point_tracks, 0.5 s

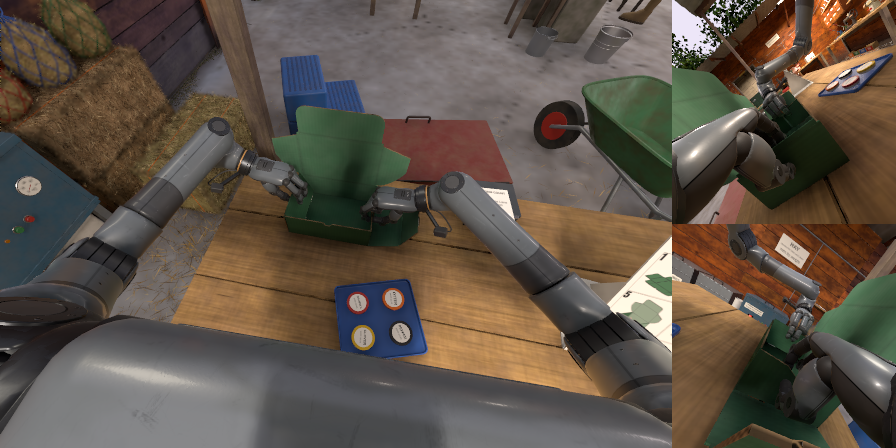R 90 -12 697, -45 46 77, -86 -46 -22, 0, tips 17 37 106, 24 54 110, 6 45 63, -14 44 56. L -114 -70 711, 43 54 73, -88 8 46, 16, tips 16 -32 122, 25 -64 124, 6 -64 123, -13 -41 61. Base. Head 9 59. Camera 635, 0 -52 -86
0: (396.6, 194.1, 0.605)
1: (371.6, 220.3, 0.699)
2: (365.4, 216.8, 0.695)
3: (0.017, 0.037, 0.106)
4: (0.024, 0.054, 0.110)
5: (0.006, 0.045, 0.063)
6: (-0.014, 0.044, 0.056)
10: (266.4, 167.2, 0.624)
11: (288.3, 198.3, 0.720)
12: (298.8, 196.8, 0.703)
13: (0.016, -0.032, 0.122)
14: (0.025, -0.064, 0.124)
15: (0.006, -0.064, 0.123)
16: (-0.013, -0.041, 0.061)
base: (0.000, 0.000, 0.000)
head: (0.153, 1.030)

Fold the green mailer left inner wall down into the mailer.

0: (396.1, 197.2, 0.618)
1: (371.7, 223.6, 0.710)
2: (365.6, 220.2, 0.706)
3: (0.018, 0.040, 0.106)
4: (0.023, 0.047, 0.106)
5: (0.006, 0.044, 0.064)
6: (-0.013, 0.043, 0.056)
10: (269.7, 171.9, 0.642)
11: (291.0, 201.7, 0.735)
12: (297.1, 201.1, 0.727)
13: (0.019, -0.050, 0.117)
14: (0.024, -0.053, 0.121)
15: (0.006, -0.057, 0.120)
16: (-0.013, -0.041, 0.059)
